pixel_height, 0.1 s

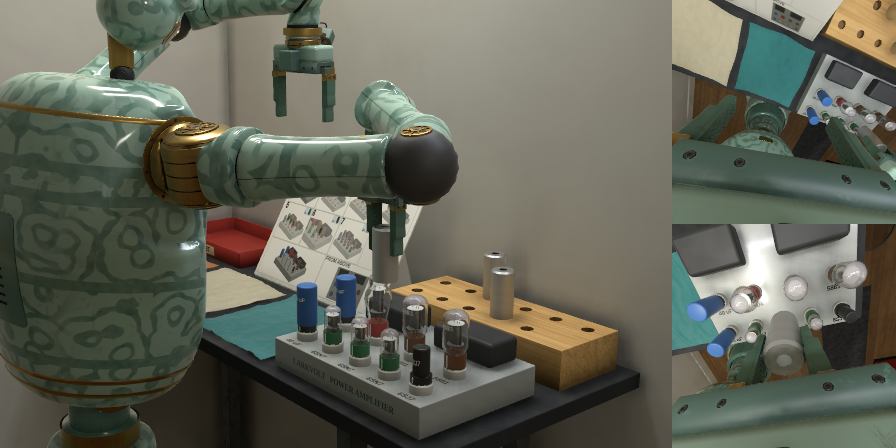R 77 379 1410, 1 100 1, 62 0 -78, 39. L -59 210 1705, 1 100 0, 73 0 -69, 110. Base. Camera 624, 0 24 97, 100 0 0

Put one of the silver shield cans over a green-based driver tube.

R369255228500500501492 L303112414 B500500500
